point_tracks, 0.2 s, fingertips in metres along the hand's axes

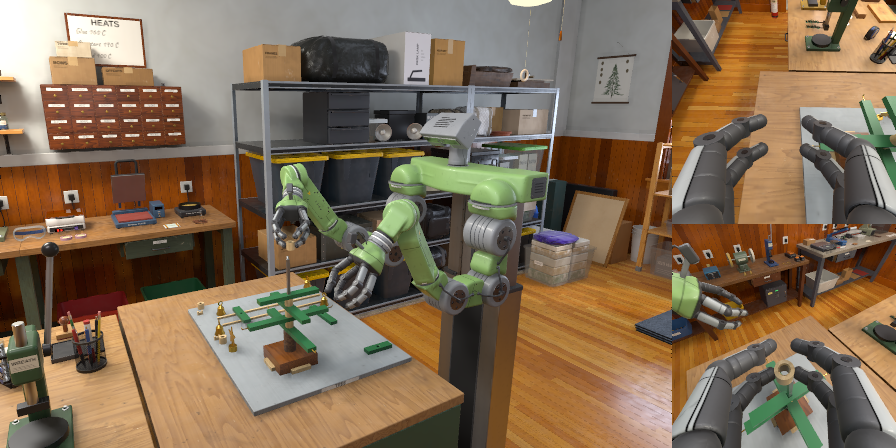R -126 42 1266, 2 74 -67, -100 1 -2, 14, tips 19 -15 147, 18 15 147, -18 17 147, -18 -17 147. L 9 173 1102, -61 77 -17, -50 -22 84, 38, tips 18 27 147, 18 -27 147, -18 -26 147, -18 27 146. Base. Camera 749, 0 -97 -25
0: (291.1, 206.8, 1.346)
1: (295.4, 238.1, 1.266)
2: (282.9, 238.2, 1.266)
3 thumb: (0.019, -0.015, 0.147)
4 index: (0.018, 0.015, 0.147)
5 middle: (-0.018, 0.017, 0.147)
6 ring: (-0.018, -0.017, 0.147)
10: (368.8, 255.8, 1.122)
11: (332.8, 290.9, 1.126)
12: (345.0, 299.3, 1.078)
13 thumb: (0.018, 0.027, 0.147)
14 index: (0.018, -0.027, 0.147)
15 middle: (-0.018, -0.026, 0.147)
16 ring: (-0.018, 0.027, 0.146)
base: (0.000, 0.000, 0.000)

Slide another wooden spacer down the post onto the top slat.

0: (289.6, 210.2, 1.349)
1: (293.1, 241.6, 1.268)
2: (280.7, 241.5, 1.268)
5 middle: (-0.018, 0.007, 0.144)
6 ring: (-0.018, -0.005, 0.143)
10: (369.0, 255.8, 1.122)
11: (332.9, 290.9, 1.126)
12: (345.2, 299.2, 1.078)
13 thumb: (0.018, 0.026, 0.147)
14 index: (0.018, -0.027, 0.146)
